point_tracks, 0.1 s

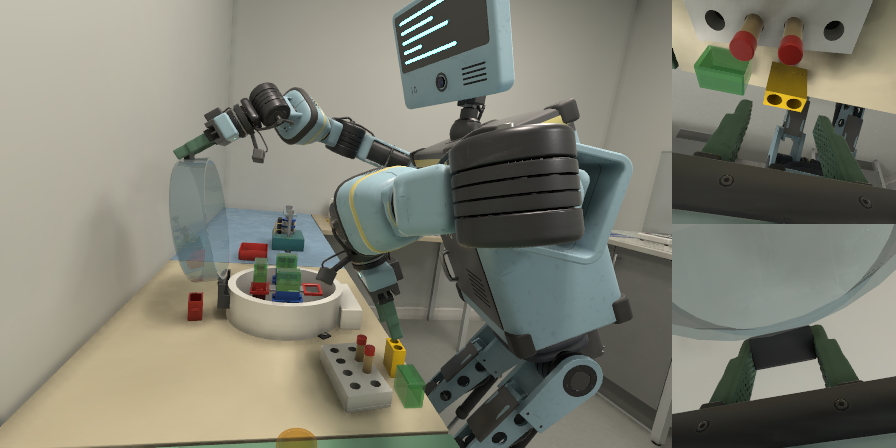R -322 -151 741, -86 50 -6, 18 18 -97, 50. L 97 178 628, 31 93 22, -15 -18 97, 59. Base. Camera 366, 10 -98 -17
0: (233.2, 124.4, 0.748)
1: (187.5, 152.1, 0.775)
2: (179.5, 151.6, 0.707)
10: (369.7, 261.7, 0.601)
11: (382.4, 312.3, 0.666)
12: (395.6, 332.4, 0.589)
base: (0.000, 0.000, 0.000)

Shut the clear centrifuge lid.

0: (237.1, 123.5, 0.750)
1: (191.3, 151.6, 0.774)
2: (184.4, 151.0, 0.713)
10: (369.7, 261.6, 0.602)
11: (382.4, 312.2, 0.666)
12: (395.6, 332.3, 0.590)
